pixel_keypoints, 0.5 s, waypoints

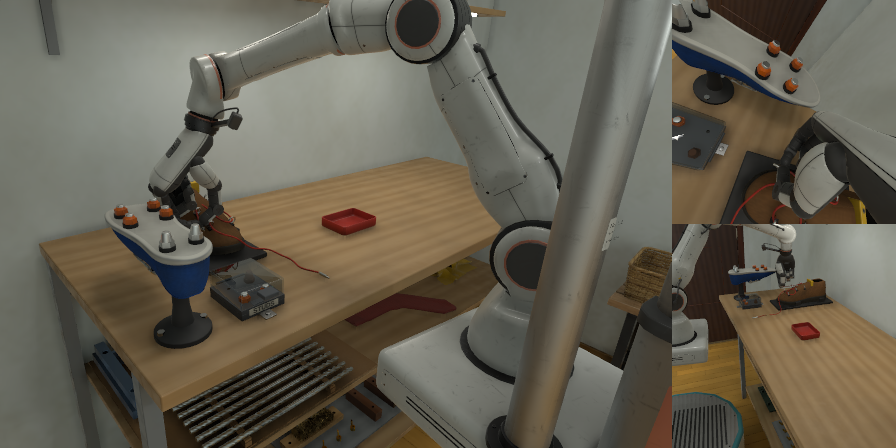R -272 6 925, 22 82 52, -85 42 -31, 0, tips 25 55 155, 27 76 157, 9 62 96, -14 59 85, -31 57 77. Base. Camera 445, 4 -93 -37

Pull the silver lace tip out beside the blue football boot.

R351419498370503482360506485t501503498i500498499m500500500r500500500l500500500 B500500500
